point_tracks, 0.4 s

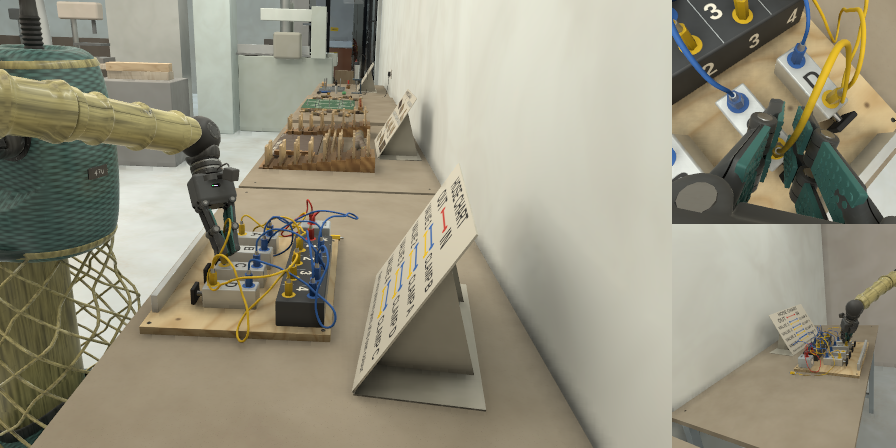R -217 44 1077, 27 95 -15, -84 16 -52, 12. Base. Camera 501, 3 -94 -33
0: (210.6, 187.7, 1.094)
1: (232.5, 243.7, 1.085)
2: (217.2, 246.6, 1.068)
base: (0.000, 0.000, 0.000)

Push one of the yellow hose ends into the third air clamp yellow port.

0: (209.9, 193.2, 1.105)
1: (231.5, 248.1, 1.090)
2: (218.6, 250.6, 1.076)
